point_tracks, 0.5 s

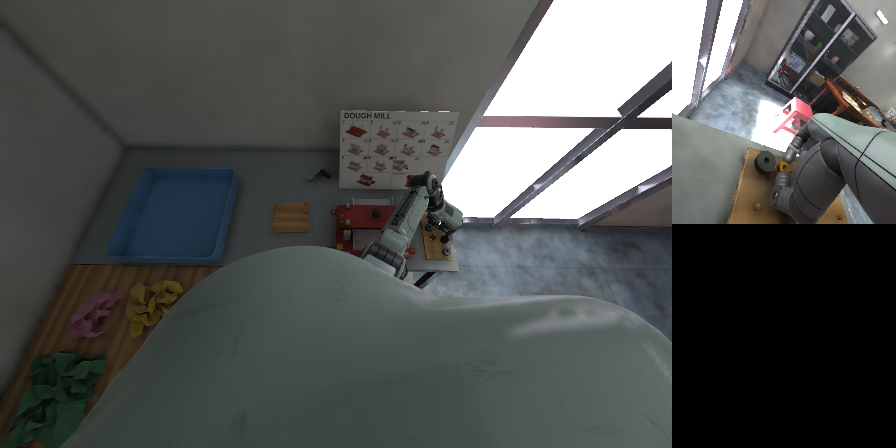R 400 9 989, 3 47 88, 94 30 -19, 5, tips 23 39 127, 24 73 129, 8 53 79, -13 49 72. Base. Camera 1699, 0 -45 -89
0: (451.0, 209.2, 0.883)
1: (436.3, 224.4, 0.991)
2: (442.8, 226.3, 0.986)
3: (0.023, 0.039, 0.127)
4: (0.024, 0.073, 0.129)
5: (0.008, 0.053, 0.079)
6: (-0.013, 0.049, 0.072)
base: (0.000, 0.000, 0.000)

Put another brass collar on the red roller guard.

0: (450.8, 202.9, 0.829)
1: (435.9, 220.0, 0.937)
2: (441.5, 220.8, 0.934)
3: (0.023, 0.044, 0.126)
4: (0.025, 0.067, 0.127)
5: (0.008, 0.053, 0.076)
6: (-0.013, 0.052, 0.067)
